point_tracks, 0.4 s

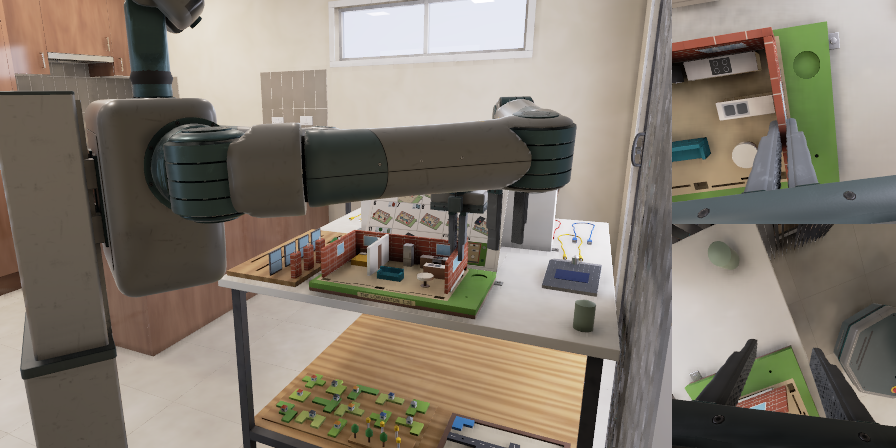R 356 35 1048, 2 97 24, -84 15 -53, 66. L 305 78 1256, 4 96 28, 89 9 -44, 7. Base. Camera 478, -2 -97 -25
0: (508.4, 183.2, 1.019)
1: (517.7, 236.4, 1.071)
2: (490.9, 243.2, 1.025)
10: (457.5, 207.8, 1.222)
11: (461.5, 254.5, 1.250)
12: (450.6, 253.2, 1.262)
base: (0.000, 0.000, 0.000)

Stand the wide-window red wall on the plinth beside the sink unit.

0: (508.4, 183.3, 1.019)
1: (517.7, 236.4, 1.071)
2: (491.0, 243.2, 1.025)
10: (457.3, 209.8, 1.222)
11: (459.9, 256.3, 1.251)
12: (451.8, 255.3, 1.260)
